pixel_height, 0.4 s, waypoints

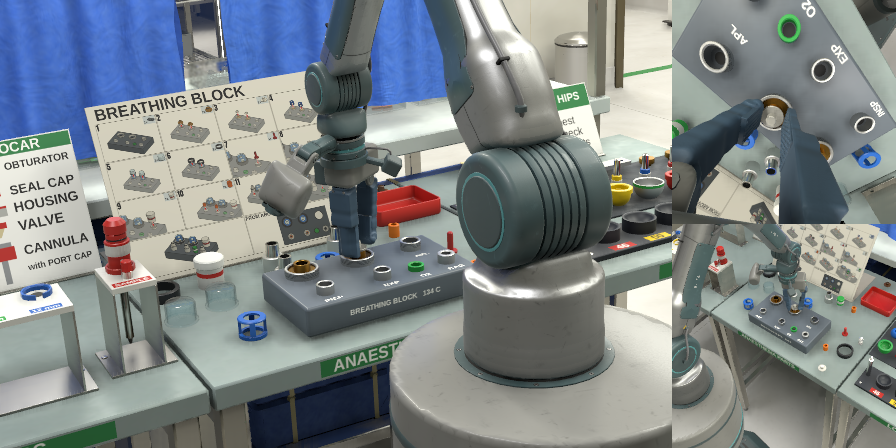R -15 597 1553, 2 100 3, -55 3 -84, 27. Base. Camera 673, -2 34 94, 100 6 0

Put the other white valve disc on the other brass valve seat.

R350245078500500500499 B500500500
